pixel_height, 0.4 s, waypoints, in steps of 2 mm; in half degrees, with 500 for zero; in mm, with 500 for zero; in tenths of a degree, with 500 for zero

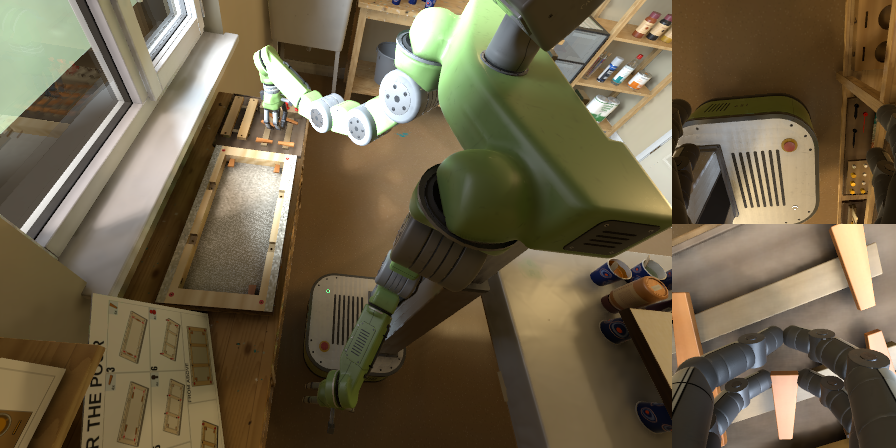R -121 810 1018, 12 99 -5, -37 0 -93, 0, tips 18 -7 146, 18 7 146, -18 17 146, -18 -17 146. L 132 1063 82, 0 100 0, -99 0 16, 126, tips 18 74 147, 18 -74 147, -18 -74 147, -18 74 147. Base. Camera 1636, 12 82 56, 99 -14 0

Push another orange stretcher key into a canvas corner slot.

R270133425500476500500t500502500i500497499m500496499r500505499 L328397286500500500500
